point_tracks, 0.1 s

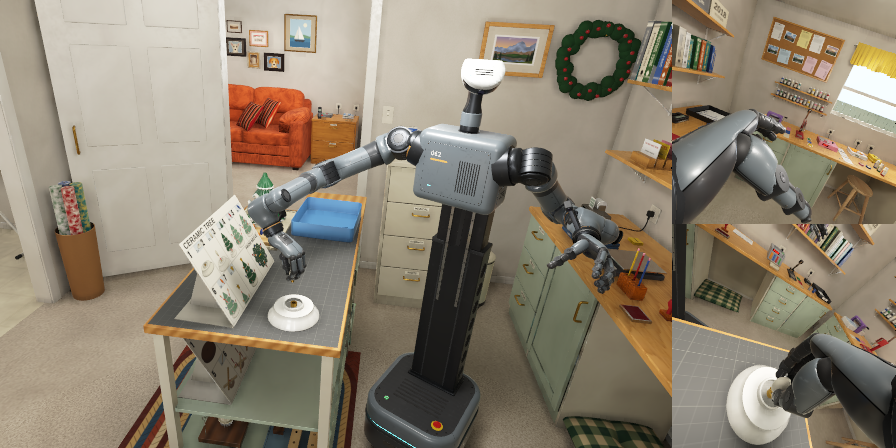R -136 153 1343, -4 91 42, 83 27 -50, 14, tips 16 31 123, 25 62 124, 6 60 124, -13 55 121. L 578 114 1037, -77 58 -27, -44 -18 88, 96, tips 17 13 122, 29 -106 123, 6 -107 125, -18 -107 121. Base. Camera 836, 5 -91 -41
0: (291.5, 237.4, 1.293)
1: (287.4, 269.9, 1.351)
2: (295.7, 273.4, 1.334)
3: (0.016, 0.031, 0.123)
4: (0.025, 0.062, 0.124)
5: (0.006, 0.060, 0.124)
6: (-0.013, 0.055, 0.121)
10: (603.3, 240.8, 1.069)
11: (552.2, 263.8, 1.088)
12: (596.8, 277.0, 0.986)
13: (0.017, 0.013, 0.122)
14: (0.029, -0.106, 0.123)
15: (0.006, -0.107, 0.125)
16: (-0.018, -0.107, 0.121)
base: (0.000, 0.000, 0.000)

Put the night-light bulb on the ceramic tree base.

0: (291.9, 246.5, 1.267)
1: (288.8, 280.3, 1.320)
2: (294.4, 282.0, 1.313)
3: (0.018, 0.045, 0.119)
4: (0.024, 0.053, 0.121)
5: (0.006, 0.055, 0.122)
10: (603.5, 240.8, 1.069)
11: (552.5, 263.8, 1.088)
12: (597.0, 277.0, 0.986)
base: (0.000, 0.000, 0.001)
